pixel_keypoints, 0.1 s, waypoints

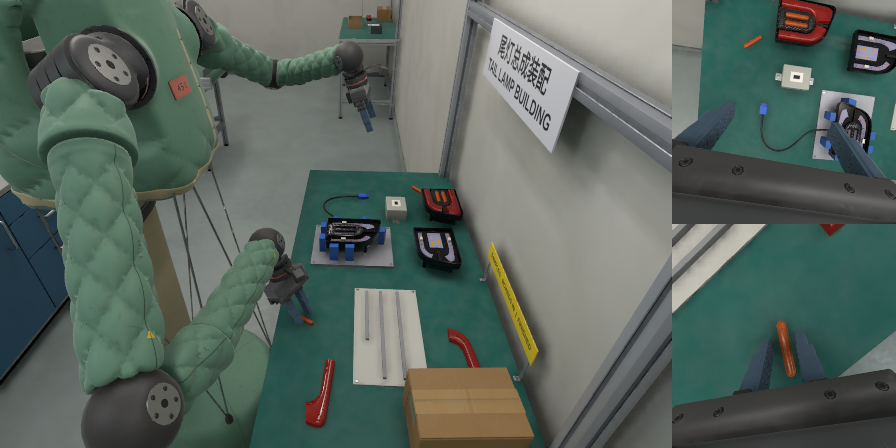R -86 232 1038, 39 86 32, -53 50 -69, 28. L 112 -335 1309, 35 79 50, -14 58 -80, 110. Base. Camera 1616, 0 -81 -58

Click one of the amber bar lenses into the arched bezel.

R446576500468629491463636510 L521292500532356499535334500 B500500500
